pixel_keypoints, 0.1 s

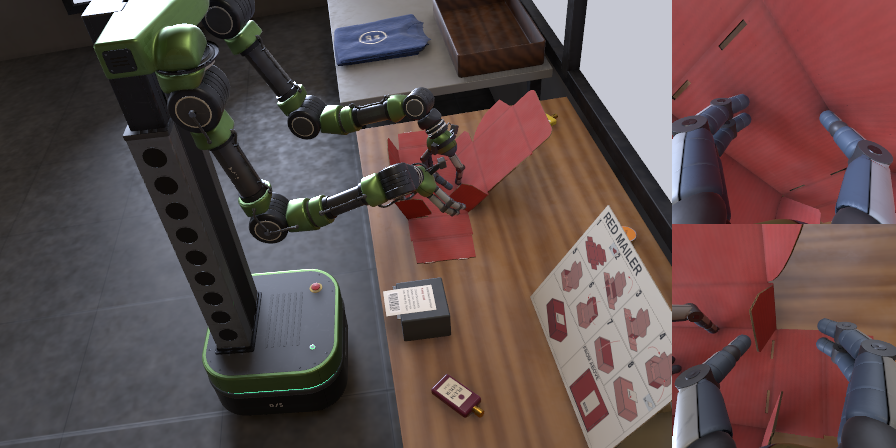R 309 -71 1725, 78 35 51, 16 68 -71, 73, tips 0 -46 145, 12 44 146, -12 44 146. L 313 -145 1903, 15 72 68, 75 37 -55, 78, tips 0 50 146, 12 -45 147, -12 -45 147. Base. Camera 1235, -15 -73 -67

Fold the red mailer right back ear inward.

R579425469606437471614472476t500500500i500500500m500500500 L596361490615419488586401494t500500499i500501500m500498500 B500500500
